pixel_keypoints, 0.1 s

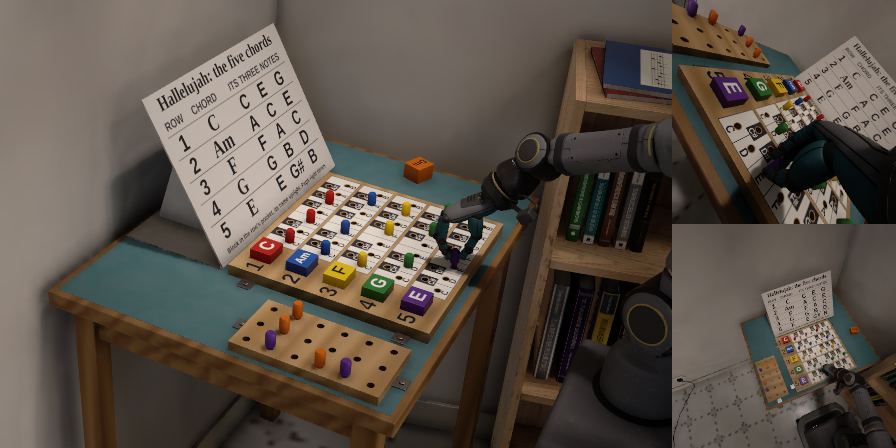R 197 47 1611, -7 85 52, -98 -16 12, 10, tips 13 28 104, 20 51 105, 5 51 105. Base. Camera 918, 7 -85 -52

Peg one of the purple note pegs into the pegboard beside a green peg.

R628449501624545501611542501t500506498i500497499m500496498 B500500500
